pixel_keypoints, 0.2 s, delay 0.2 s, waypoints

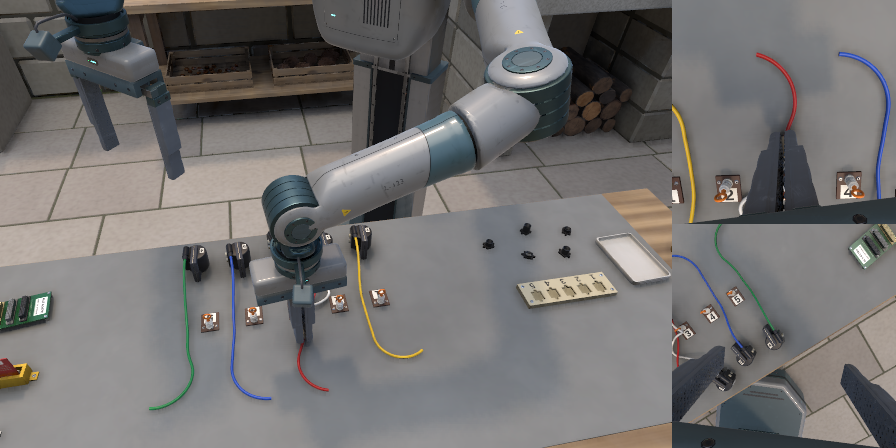R -289 -104 711, -1 74 68, -86 -35 38, 128. L -53 174 769, 0 74 68, -96 20 -22, 3. Camera 1498, 1 -74 -68

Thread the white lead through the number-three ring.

R281281499342418499272373499 L451619467450691473462690467
